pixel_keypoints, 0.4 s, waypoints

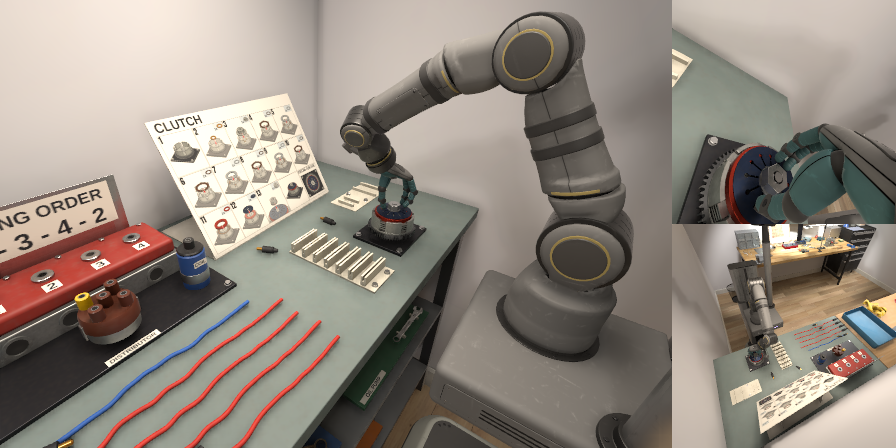R 136 -48 808, -3 86 51, 94 -15 31, 40, tips 14 13 104, 20 65 106, 5 65 105. Base. Camera 452, 3 -86 -51

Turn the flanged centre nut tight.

R568377473547456476573451480t499499500i500502500m500502500 B500500500
